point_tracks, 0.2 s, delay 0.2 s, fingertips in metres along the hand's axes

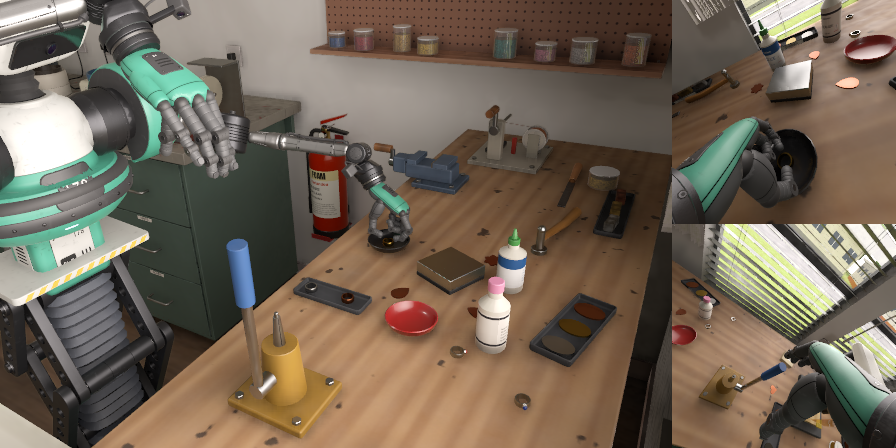R -182 -90 729, 5 89 46, 82 23 -53, 96, tips 15 -12 123, 21 106 124, 4 106 125, -13 107 122, -28 104 102. L 124 40 1354, -10 95 29, -91 -21 36, 14, tips 17 -27 106, 17 -67 108, 6 -43 74, -10 -42 64, -22 -40 58. Camera 680, -5 -89 -46
0: (178.0, 59.5, 0.674)
1: (165.0, 146.8, 0.760)
2: (226.4, 161.6, 0.699)
3 thumb: (0.015, -0.012, 0.123)
4 index: (0.021, 0.106, 0.124)
5 middle: (0.004, 0.106, 0.125)
6 ring: (-0.013, 0.107, 0.122)
7 little: (-0.028, 0.104, 0.102)
10: (393.3, 191.4, 1.319)
11: (380.2, 238.2, 1.360)
12: (393.3, 241.2, 1.348)
13 thumb: (0.017, -0.027, 0.106)
14 index: (0.017, -0.067, 0.108)
15 middle: (0.006, -0.043, 0.074)
16 ring: (-0.010, -0.042, 0.064)
17 little: (-0.022, -0.040, 0.058)

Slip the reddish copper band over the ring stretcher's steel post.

0: (177.7, 59.3, 0.674)
1: (164.8, 146.6, 0.760)
2: (226.2, 161.4, 0.699)
10: (392.2, 174.5, 1.294)
11: (377.5, 222.4, 1.336)
12: (393.6, 225.9, 1.321)
13 thumb: (0.016, -0.023, 0.106)
14 index: (0.016, -0.072, 0.108)
15 middle: (0.006, -0.044, 0.074)
16 ring: (-0.010, -0.040, 0.066)
17 little: (-0.021, -0.039, 0.060)
